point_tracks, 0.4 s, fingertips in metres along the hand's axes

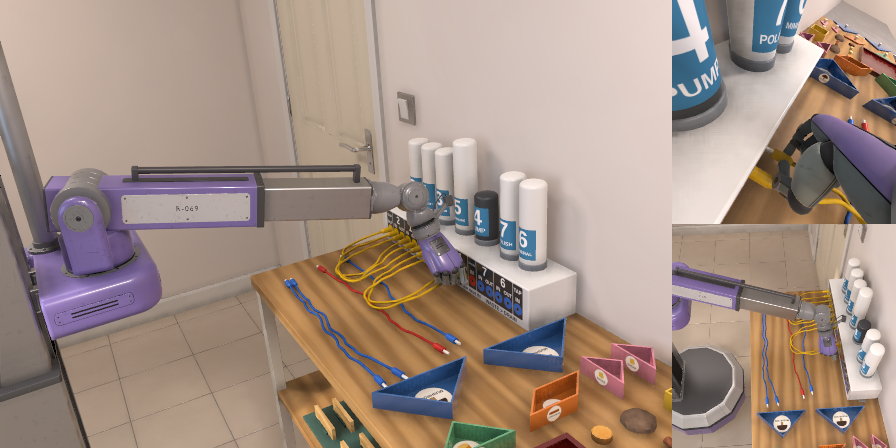R 273 135 1531, 20 72 67, 46 54 -71, 0, tips 18 39 104, 19 60 103, 7 32 70, -8 29 64, -17 31 57. Base. Camera 767, -11 -92 -38
0: (447.3, 245.0, 1.451)
1: (448.9, 278.0, 1.538)
2: (453.9, 283.1, 1.524)
3 thumb: (0.018, 0.039, 0.104)
4 index: (0.019, 0.060, 0.103)
5 middle: (0.007, 0.032, 0.070)
6 ring: (-0.008, 0.029, 0.064)
7 little: (-0.017, 0.031, 0.057)
base: (0.000, 0.000, 0.000)

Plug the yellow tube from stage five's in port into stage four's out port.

0: (450.3, 243.6, 1.454)
1: (452.1, 276.5, 1.542)
2: (457.0, 281.6, 1.527)
3 thumb: (0.021, 0.064, 0.077)
4 index: (0.023, 0.039, 0.090)
5 middle: (0.007, 0.032, 0.071)
6 ring: (-0.009, 0.029, 0.063)
7 little: (-0.016, 0.031, 0.058)
